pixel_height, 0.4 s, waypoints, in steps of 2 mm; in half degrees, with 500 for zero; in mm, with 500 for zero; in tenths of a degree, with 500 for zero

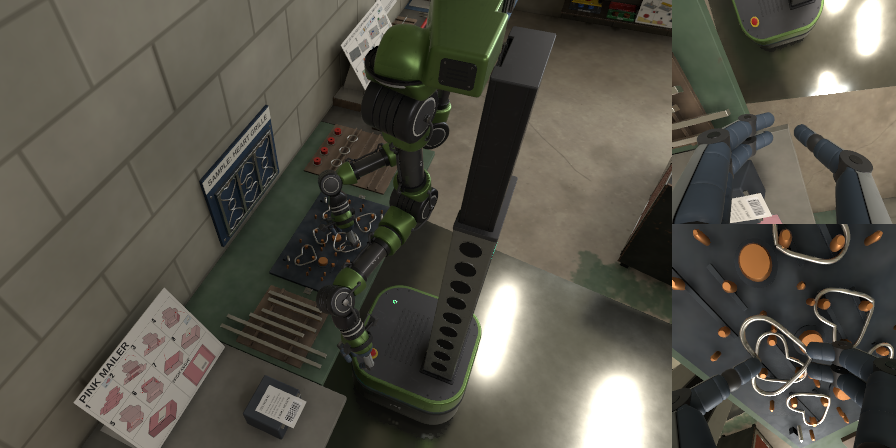R -29 1357 1081, -4 100 6, -57 -7 82, 43, tips 0 -31 129, 12 29 131, -12 30 131. L 8 1291 609, 0 100 0, 71 0 -70, 22, tips 0 20 146, 12 -19 147, -12 -19 147. Base. Camera 2211, -3 76 65, 100 4 0

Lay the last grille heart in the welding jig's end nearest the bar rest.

R336260423500442501485t500510496i500492498m500492498 L356359460500500500501t500500500i500500500m500500500 B500500500
